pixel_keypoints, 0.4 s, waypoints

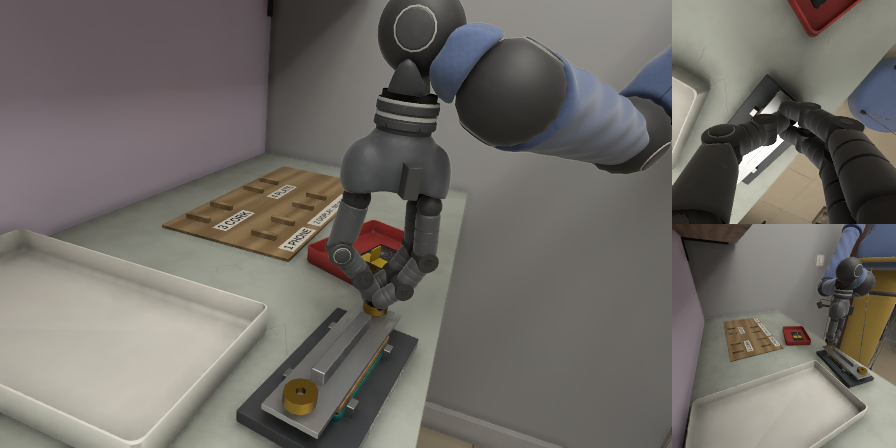R 44 70 477, -12 91 39, 98 4 21, 0, tips 0 -5 174, 15 4 177, -15 4 176. Base. Camera 318, 11 -92 -39

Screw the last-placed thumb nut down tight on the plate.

R558434493533588486546583501t500510495i500493497m500492497 B499500500
